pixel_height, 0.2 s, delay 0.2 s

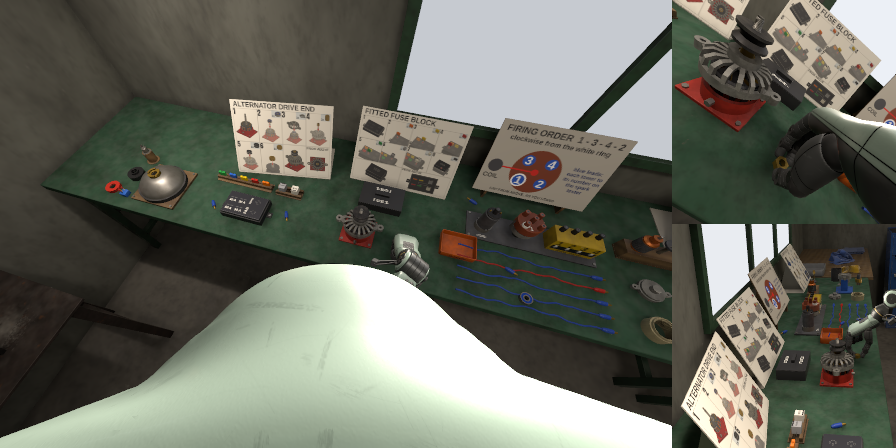R 218 888 371, 0 100 2, 27 -2 96, 14, tips 19 41 148, 30 76 150, 8 72 149, -13 52 67. Camera 918, 0 87 50, 100 0 0

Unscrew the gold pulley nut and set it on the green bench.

R393257016500500500487t502513496i499492498m500495498r500500500
